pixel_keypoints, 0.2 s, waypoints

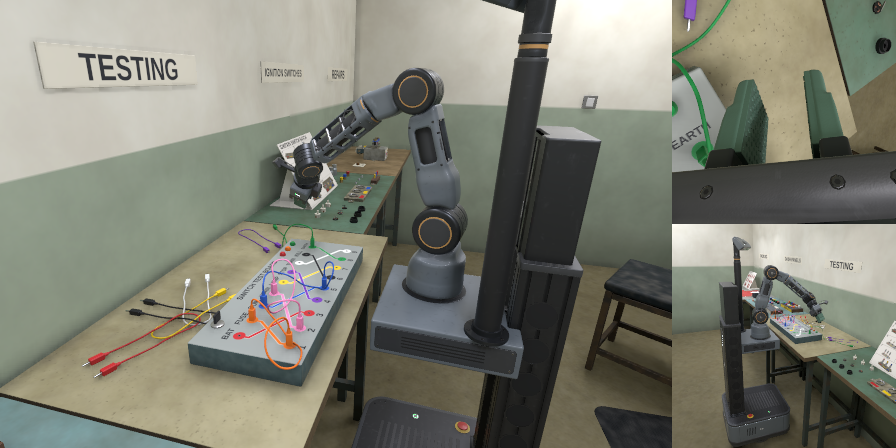R -100 -78 1255, -14 48 87, 41 -77 49, 29. Base. Camera 532, 2 -94 -34

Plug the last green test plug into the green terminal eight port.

R468427511463468512467449511 B500500500
